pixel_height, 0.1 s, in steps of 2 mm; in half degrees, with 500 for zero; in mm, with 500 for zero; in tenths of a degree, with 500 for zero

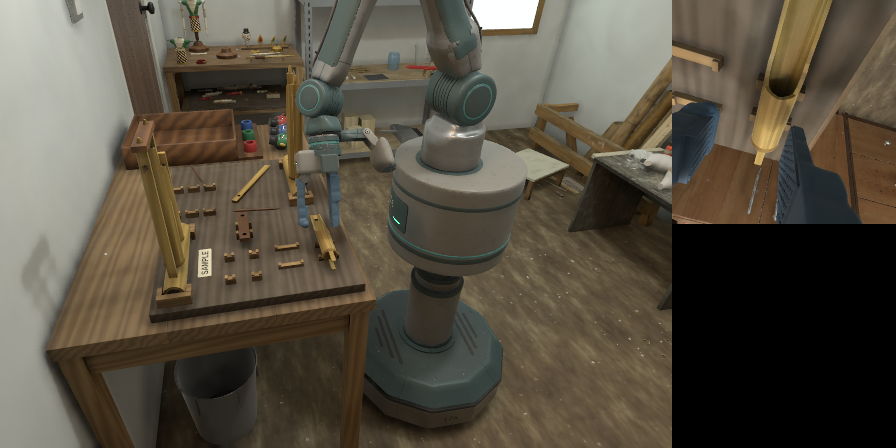R -2 508 757, 11 87 -49, 97 1 22, 48. Base. Camera 1356, 1 56 83, 100 -2 0

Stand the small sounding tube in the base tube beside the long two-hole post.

R332227417499500500500 B500500500
